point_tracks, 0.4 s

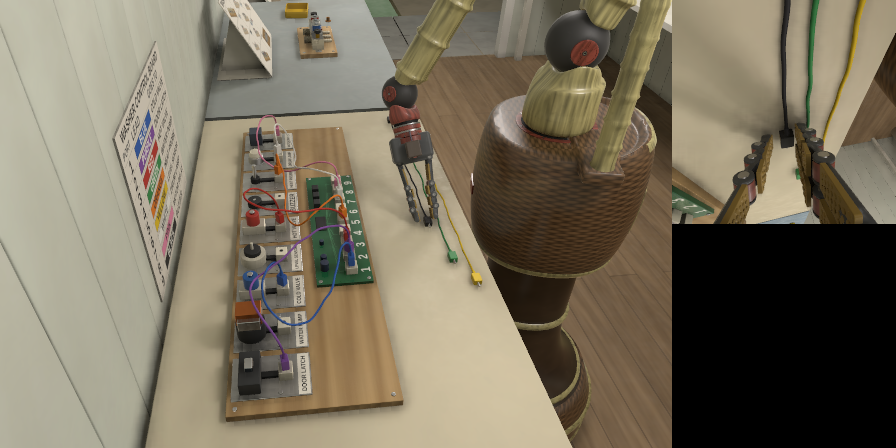R 205 -29 1296, 21 98 6, 98 -21 -3, 27. Base. Camera 807, -1 -79 -62
0: (412.7, 159.8, 1.289)
1: (413.3, 212.7, 1.297)
2: (433.2, 208.4, 1.295)
base: (0.000, 0.000, 0.000)

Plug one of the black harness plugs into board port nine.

0: (412.8, 159.9, 1.289)
1: (419.0, 211.6, 1.297)
2: (427.5, 209.8, 1.296)
